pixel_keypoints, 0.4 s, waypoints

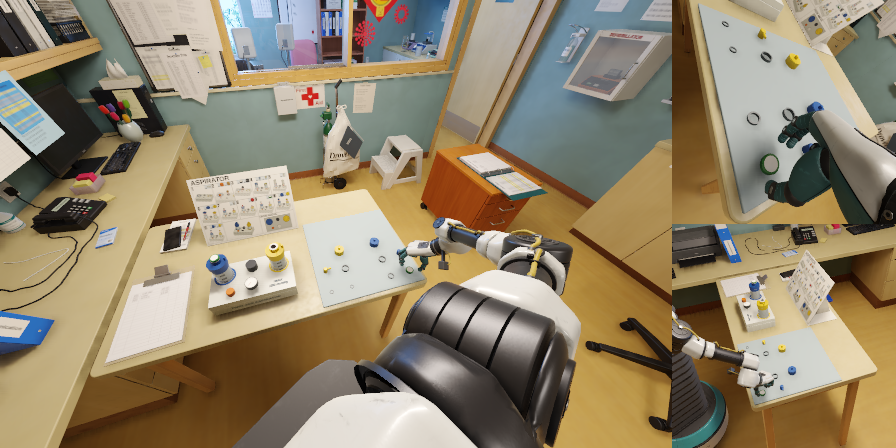R 301 164 894, 1 70 71, -87 -34 35, 53, tips 15 12 124, 24 81 125, 6 81 125, -9 40 66, -21 39 59. Base. Head -43 45. Camera 1561, 0 -70 -71

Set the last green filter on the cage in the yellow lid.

R580537512581568513566559508t500506500i500493500m500493500r500501499l500500500 B500501501
